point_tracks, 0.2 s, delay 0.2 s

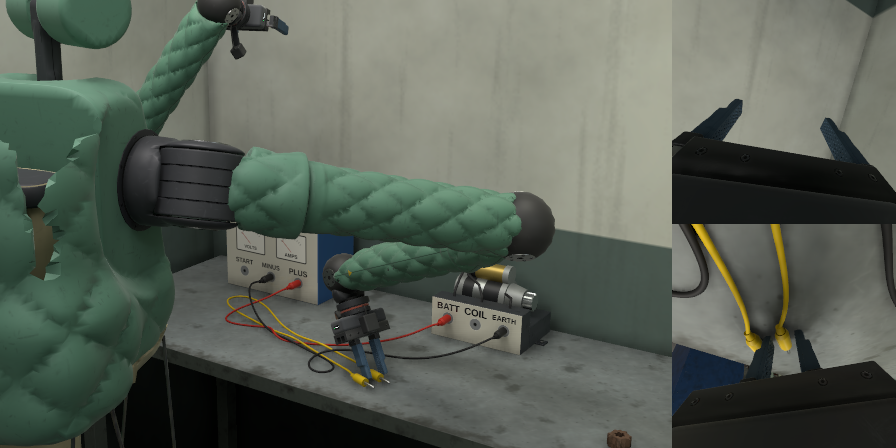R 78 301 2038, 30 94 -15, 80 -16 57, 30. L -171 -437 2227, 32 6 94, -94 -10 33, 110. Base. Camera 867, 0 -96 -28
0: (355.6, 314.1, 2.056)
1: (363.7, 373.3, 2.024)
2: (382.8, 367.2, 2.052)
10: (236.0, 13.7, 2.114)
11: (232.1, 26.6, 2.248)
12: (285.3, 28.5, 2.206)
base: (0.000, 0.000, 0.000)

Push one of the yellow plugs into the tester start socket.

0: (355.7, 313.8, 2.056)
1: (369.5, 371.1, 2.033)
2: (377.2, 368.7, 2.044)
10: (236.3, 13.7, 2.114)
11: (232.3, 26.6, 2.248)
12: (285.5, 28.6, 2.206)
